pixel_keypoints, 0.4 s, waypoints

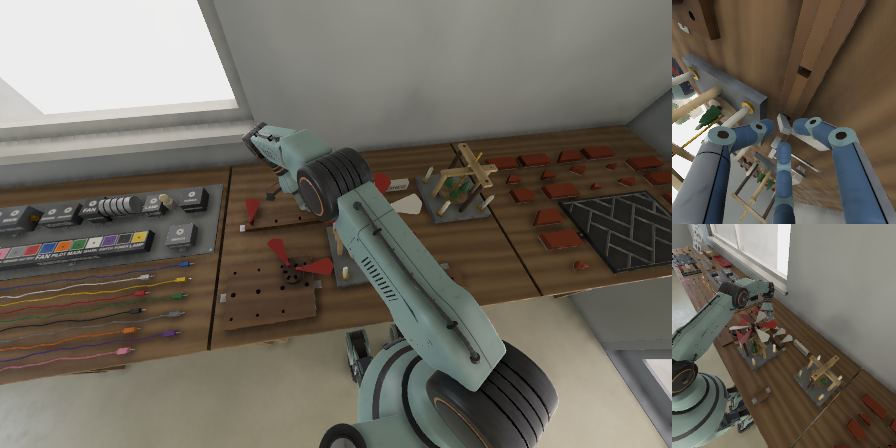R -71 -61 745, 54 66 52, 13 -68 73, 25, tips 0 -20 146, 18 10 147, -18 10 147. Base. Camera 671, 0 -51 -86

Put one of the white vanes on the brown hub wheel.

R458436512479484507482469516t500499500i500500500m500500500
